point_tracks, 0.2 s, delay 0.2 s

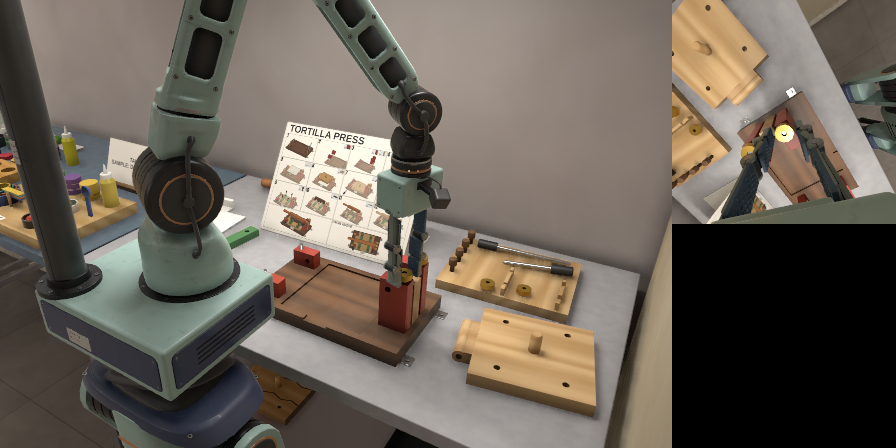R 119 77 934, 1 89 46, -75 30 -58, 38. Base. Camera 1500, 0 -89 -45
0: (407.6, 205.0, 0.879)
1: (415.0, 261.9, 0.951)
2: (392.1, 273.7, 0.917)
base: (0.000, 0.000, 0.000)

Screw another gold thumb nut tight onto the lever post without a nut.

0: (407.6, 205.1, 0.879)
1: (411.4, 263.9, 0.945)
2: (395.8, 271.7, 0.922)
